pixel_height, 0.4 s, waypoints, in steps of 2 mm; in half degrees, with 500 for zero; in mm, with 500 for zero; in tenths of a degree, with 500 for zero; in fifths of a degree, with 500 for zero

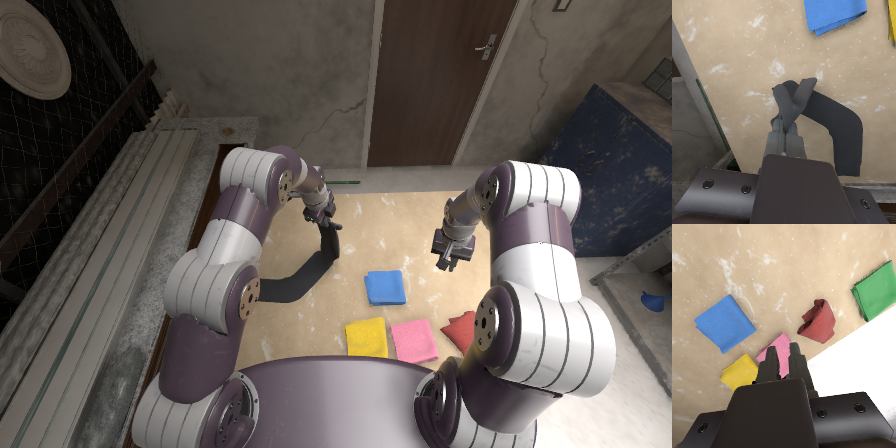R 308 702 405, 14 99 -2, 92 -13 -36, 16. L -36 698 556, 13 97 20, -40 24 -88, 5. Base. Head 0 52. Camera 1783, 0 79 62, 100 0 0

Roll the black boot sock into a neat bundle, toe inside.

R446263540 L323219544500505500502
